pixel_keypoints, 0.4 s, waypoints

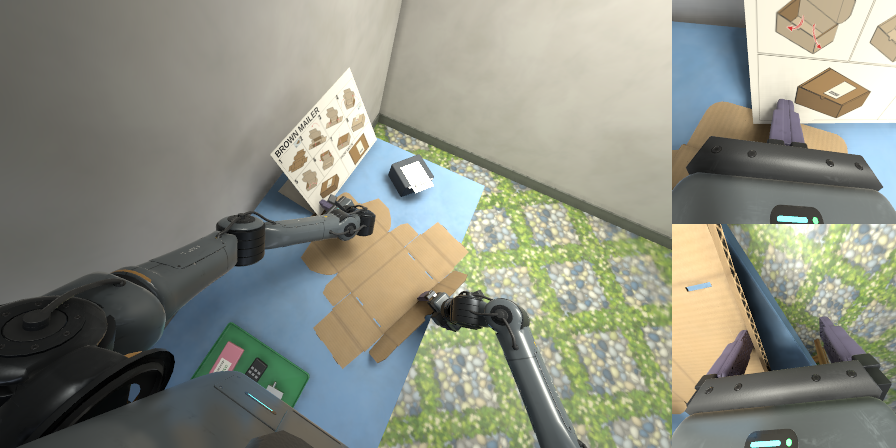R 312 276 819, -5 30 95, 63 75 -21, 94. L -43 -72 925, -60 -32 73, 68 -68 25, 0. Base. Camera 1673, 0 -36 -93

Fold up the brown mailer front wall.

R614635511586616512612660500 L502482515484463514478472511
